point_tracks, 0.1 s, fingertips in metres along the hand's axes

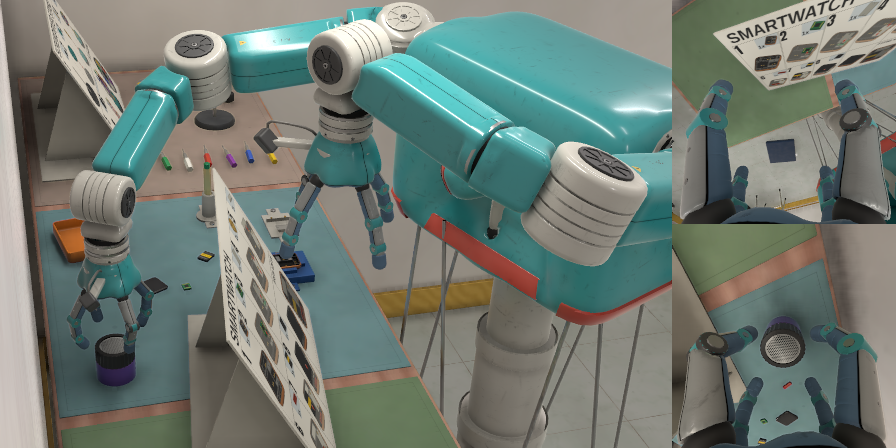R -317 150 1510, -5 86 50, -63 -42 66, 75, tips 0 -44 123, 44 0 123, 0 44 123, -44 0 123. L 3 8 1225, -5 86 51, -61 -43 66, 126, tips 0 73 123, 73 0 123, 0 -73 123, -73 0 123. Base. Camera 991, 5 -86 -51
0: (106.8, 257.2, 1.449)
1: (128.8, 345.1, 1.478)
2: (95.8, 312.9, 1.541)
3 thumb: (0.000, -0.044, 0.123)
4 index: (0.044, 0.000, 0.123)
5 middle: (0.000, 0.044, 0.123)
6 ring: (-0.044, 0.000, 0.123)
10: (343.8, 136.1, 1.164)
11: (300.4, 203.5, 1.273)
12: (378.2, 258.6, 1.176)
13 thumb: (0.000, 0.073, 0.123)
14 index: (0.073, 0.000, 0.123)
15 middle: (0.000, -0.073, 0.123)
16 ring: (-0.073, 0.000, 0.123)
base: (0.000, 0.000, 0.000)

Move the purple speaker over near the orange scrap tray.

0: (107.6, 269.6, 1.458)
1: (129.5, 356.8, 1.487)
2: (96.6, 324.2, 1.550)
3 thumb: (0.000, -0.045, 0.123)
4 index: (0.045, 0.000, 0.123)
10: (343.9, 136.1, 1.164)
11: (300.4, 203.5, 1.273)
12: (378.3, 258.6, 1.176)
